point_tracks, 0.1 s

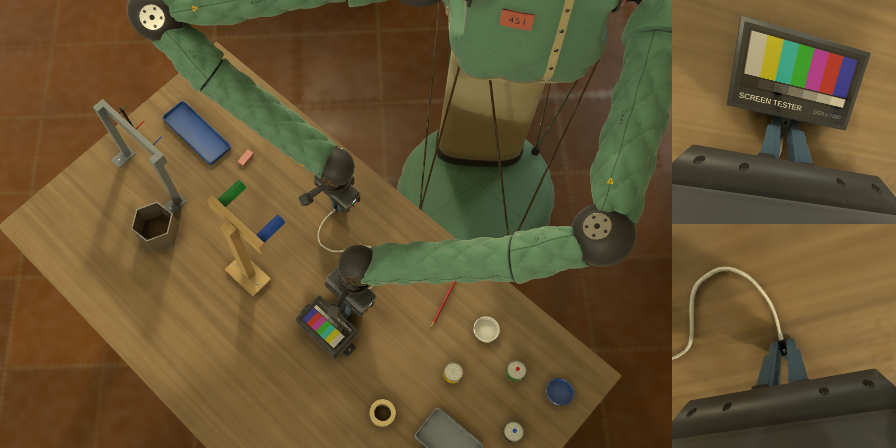R 6 -48 1948, 4 38 92, -71 -64 30, 10. L 19 202 1833, -14 55 83, -72 -62 29, 11. Camera 1787, -4 -39 -92
0: (335.6, 182.9, 1.837)
1: (341.9, 207.5, 1.944)
2: (333.3, 199.9, 1.953)
10: (351.1, 284.5, 1.734)
11: (338.5, 305.0, 1.838)
12: (348.0, 313.5, 1.829)

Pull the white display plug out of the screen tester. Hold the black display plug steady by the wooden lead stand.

0: (335.4, 182.6, 1.837)
1: (340.3, 206.0, 1.945)
2: (334.5, 200.9, 1.951)
10: (350.9, 284.2, 1.734)
11: (339.9, 306.2, 1.836)
12: (346.1, 311.8, 1.830)
